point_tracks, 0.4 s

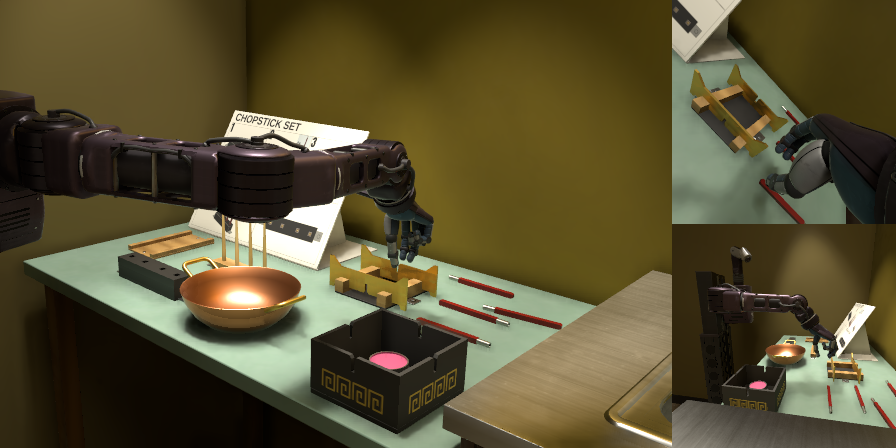R 107 55 1208, -3 96 28, 57 -21 80, 26, tips 12 20 105, 20 59 106, 5 58 105, -8 34 56, -18 33 50. Base. Camera 502, 2 -96 -28
0: (403.7, 185.3, 1.175)
1: (392.8, 259.9, 1.190)
2: (406.6, 253.0, 1.227)
3: (0.012, 0.020, 0.105)
4: (0.020, 0.059, 0.106)
5: (0.005, 0.058, 0.105)
6: (-0.008, 0.034, 0.056)
7: (-0.018, 0.033, 0.050)
base: (0.000, 0.000, 0.000)

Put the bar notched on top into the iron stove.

0: (406.5, 179.1, 1.269)
1: (395.6, 248.3, 1.285)
2: (410.2, 242.5, 1.319)
5: (0.005, 0.059, 0.105)
